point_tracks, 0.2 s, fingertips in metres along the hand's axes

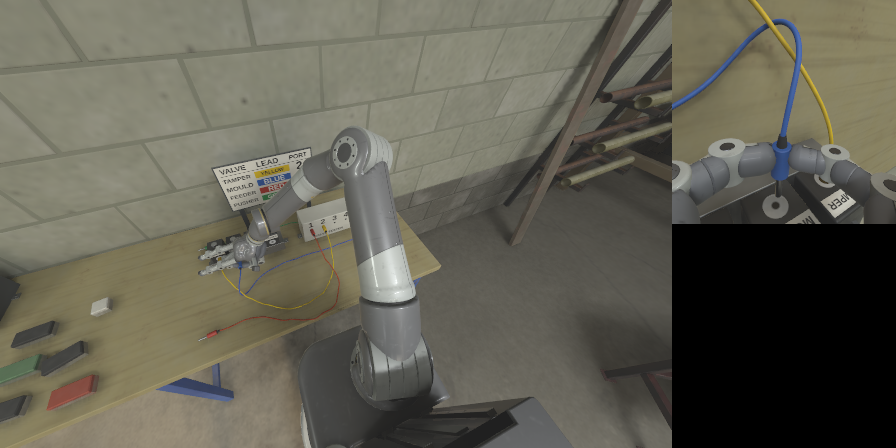R -374 164 863, -55 63 55, -77 -11 -63, 8, tips 0 -19 156, 30 126 156, 0 13 159, -30 126 155. Base. Camera 833, 0 -66 -75
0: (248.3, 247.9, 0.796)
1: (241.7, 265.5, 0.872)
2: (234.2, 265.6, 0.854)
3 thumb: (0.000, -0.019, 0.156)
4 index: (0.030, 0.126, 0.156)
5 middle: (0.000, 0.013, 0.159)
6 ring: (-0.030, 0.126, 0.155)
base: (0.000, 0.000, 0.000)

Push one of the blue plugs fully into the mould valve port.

0: (248.2, 247.6, 0.800)
1: (240.7, 265.1, 0.873)
2: (235.3, 265.1, 0.861)
3 thumb: (0.000, -0.005, 0.149)
5 middle: (0.000, -0.012, 0.143)
